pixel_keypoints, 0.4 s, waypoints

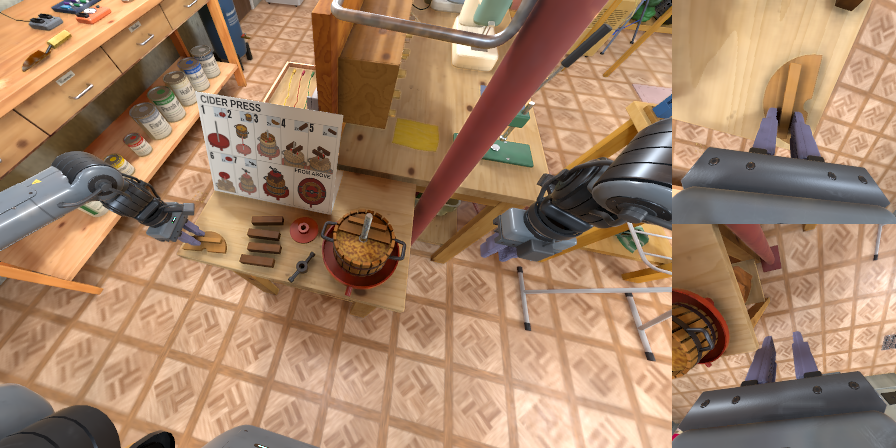R 331 57 466, 0 46 89, 97 22 -11, 26. L -419 40 672, 19 47 86, -10 88 -46, 22. Base. Camera 644, 0 -46 -89

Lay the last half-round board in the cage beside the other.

R704500500 L326489500359523508362514493 B500500500
